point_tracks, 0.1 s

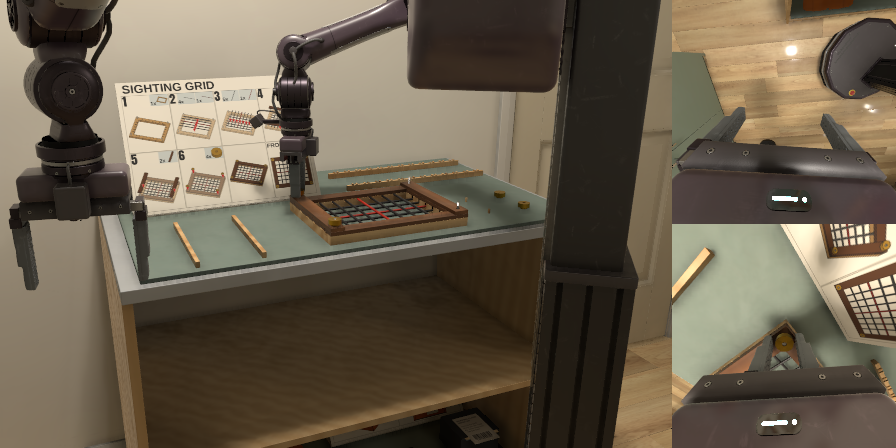R -82 -75 1466, 1 95 32, 17 -32 93, 32. L -282 55 772, 1 95 32, 98 -7 20, 110. Base. Camera 463, 0 -95 -32
0: (295.3, 132.9, 1.427)
1: (294.0, 191.3, 1.442)
2: (299.5, 184.7, 1.490)
10: (73.3, 169.0, 0.733)
11: (146.2, 266.8, 0.785)
12: (26.0, 276.8, 0.759)
base: (0.000, 0.000, 0.000)

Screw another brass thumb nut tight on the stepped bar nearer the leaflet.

0: (295.7, 133.4, 1.427)
1: (300.7, 191.6, 1.443)
2: (293.8, 185.3, 1.489)
